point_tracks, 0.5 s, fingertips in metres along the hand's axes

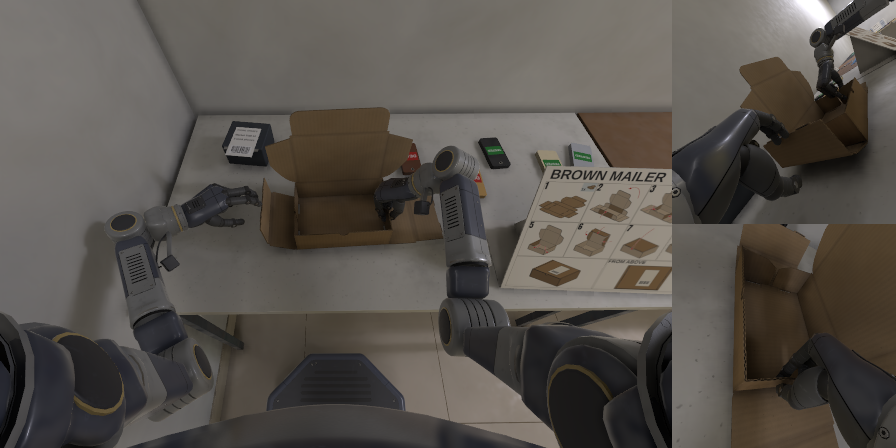R 130 -17 768, 0 62 78, -88 -37 29, 0, tips 10 39 124, 17 49 124, 7 45 62, -10 43 55, -21 42 49. L -216 -29 708, 56 9 83, -64 68 36, 54, tips 15 -14 124, 23 -84 126, 6 -82 125, -10 -40 66, -21 -39 59. Base. Head 0 59. Camera 682, 0 -51 -86
0: (391.3, 183.5, 0.674)
1: (388.1, 218.1, 0.765)
2: (381.0, 215.3, 0.771)
3 thumb: (0.010, 0.039, 0.124)
4 index: (0.017, 0.049, 0.124)
5 middle: (0.007, 0.045, 0.062)
6 ring: (-0.010, 0.043, 0.055)
7 little: (-0.021, 0.042, 0.049)
10: (199.4, 203.9, 0.609)
11: (237.9, 221.5, 0.722)
12: (254.3, 200.3, 0.695)
13 thumb: (0.015, -0.014, 0.124)
14 index: (0.023, -0.084, 0.126)
15 middle: (0.006, -0.082, 0.125)
16 ring: (-0.010, -0.040, 0.066)
17 little: (-0.021, -0.039, 0.059)
base: (0.000, 0.000, 0.000)
head: (-0.001, 1.033)

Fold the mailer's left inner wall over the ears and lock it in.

0: (390.4, 185.2, 0.682)
1: (387.6, 220.0, 0.771)
2: (380.5, 217.4, 0.777)
3 thumb: (0.017, 0.061, 0.115)
4 index: (0.021, 0.031, 0.115)
5 middle: (0.007, 0.045, 0.063)
6 ring: (-0.010, 0.043, 0.056)
7 little: (-0.021, 0.042, 0.050)
10: (217.7, 206.4, 0.628)
11: (255.3, 223.1, 0.738)
12: (272.0, 202.1, 0.703)
13 thumb: (0.015, -0.010, 0.124)
14 index: (0.024, -0.083, 0.125)
15 middle: (0.006, -0.084, 0.125)
16 ring: (-0.010, -0.040, 0.067)
head: (0.000, 1.033)
